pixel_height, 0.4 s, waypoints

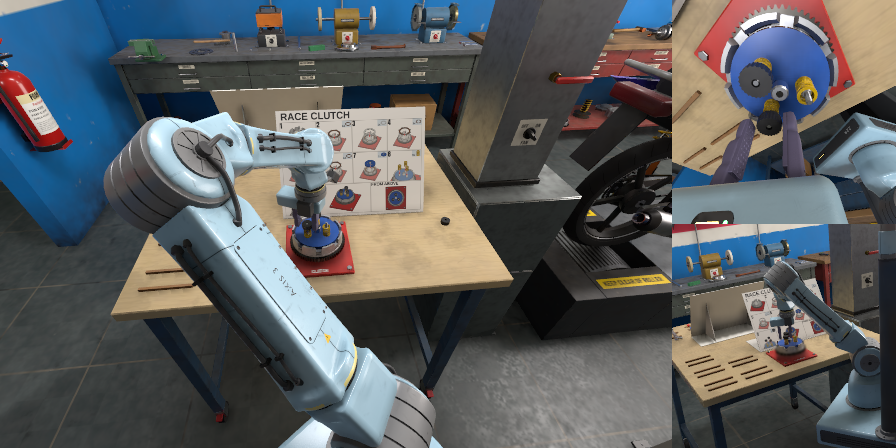R -55 503 557, 0 100 1, 94 0 -33, 34. Head -40 42. Camera 610, 0 67 74, 100 0 0

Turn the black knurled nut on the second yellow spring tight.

R312220107500402499501 E501500
